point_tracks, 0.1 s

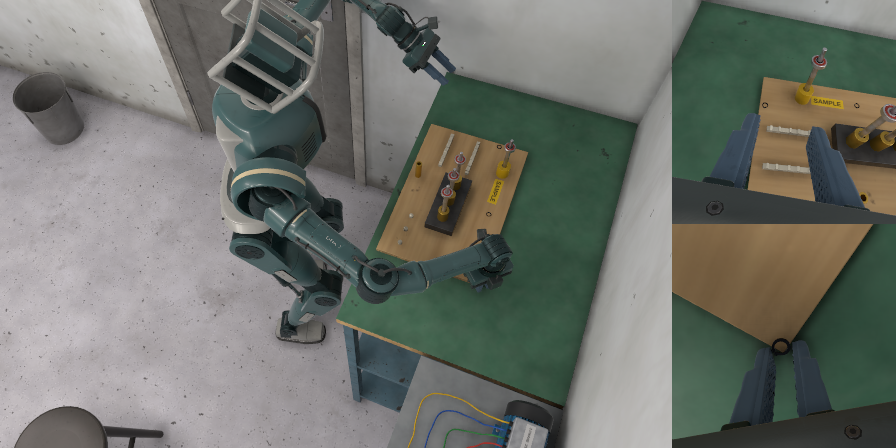R 385 161 1698, 6 48 88, 93 -35 13, 16. L 298 -402 1738, 75 59 29, -46 79 -40, 39. Base. Camera 1601, -6 -49 -87
0: (488.9, 265.2, 1.593)
1: (475.8, 286.9, 1.695)
2: (488.1, 282.0, 1.700)
10: (413.9, 43.1, 1.703)
11: (441.5, 81.0, 1.726)
12: (450.2, 65.7, 1.750)
base: (0.000, 0.000, 0.000)

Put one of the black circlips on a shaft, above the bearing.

0: (488.9, 265.2, 1.592)
1: (476.3, 286.6, 1.696)
2: (487.5, 282.1, 1.700)
